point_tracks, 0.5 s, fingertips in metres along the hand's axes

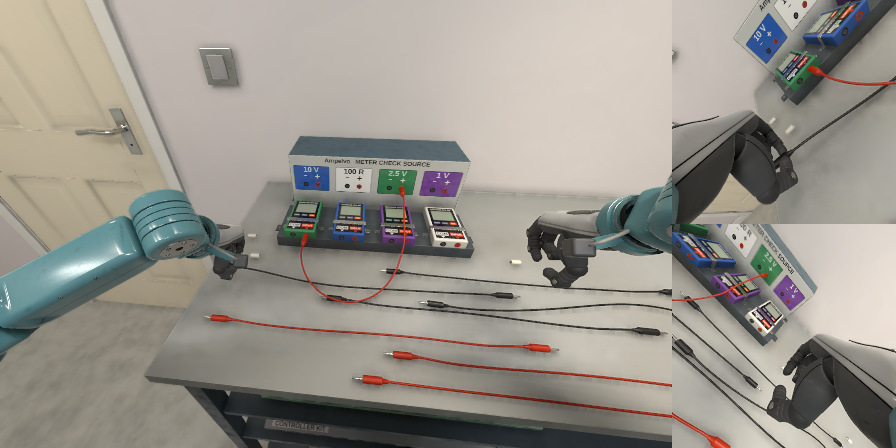R 328 73 412, 9 79 60, 11 -61 78, 10, tips 17 30 106, 18 65 108, 6 44 75. L -205 92 523, -10 78 61, -5 61 -79, 0, tips 18 -36 105, 19 -56 108, 6 -43 64. Base. Head 6 38. Camera 424, 0 -79 -61
0: (576.6, 206.1, 0.339)
1: (545.8, 275.8, 0.400)
2: (536.2, 261.9, 0.423)
3 thumb: (0.017, 0.030, 0.106)
4 index: (0.018, 0.065, 0.108)
5 middle: (0.006, 0.044, 0.075)
10: (223.4, 221.6, 0.449)
11: (231.7, 272.1, 0.515)
12: (235.3, 264.7, 0.531)
13 thumb: (0.018, -0.036, 0.105)
14 index: (0.019, -0.056, 0.108)
15 middle: (0.006, -0.043, 0.064)
base: (0.000, 0.000, 0.000)
head: (0.100, 0.659)

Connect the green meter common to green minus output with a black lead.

0: (560.6, 210.7, 0.358)
1: (533.8, 276.5, 0.419)
2: (524.6, 263.1, 0.443)
3 thumb: (0.018, 0.030, 0.106)
10: (196.5, 193.6, 0.402)
11: (209.3, 253.0, 0.468)
12: (214.0, 245.5, 0.483)
13 thumb: (0.019, -0.048, 0.099)
14 index: (0.021, -0.043, 0.100)
15 middle: (0.006, -0.044, 0.063)
